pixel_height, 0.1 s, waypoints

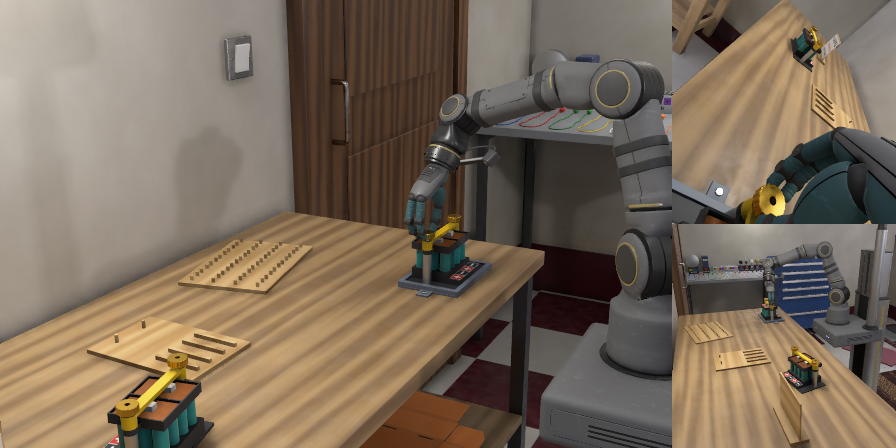R 147 466 1411, 0 100 0, -74 0 -67, 19, tips 11 23 104, 20 55 105, 5 53 105. Base. Camera 573, -1 30 95, 100 3 0

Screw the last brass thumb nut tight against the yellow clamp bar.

R425230107500544500486t504514496i499496499m500496498 B500501500
